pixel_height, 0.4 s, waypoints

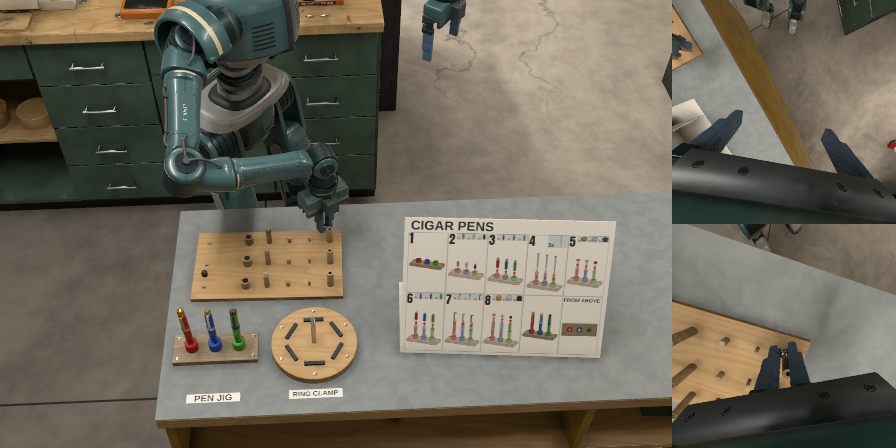R -47 1395 1277, 0 100 0, 85 0 52, 13. L 225 1066 1538, 0 100 0, 58 0 81, 110. Base. Camera 1441, -1 74 68, 100 1 0

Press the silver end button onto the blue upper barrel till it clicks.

R313210126500506501487 L440041375 B500500500
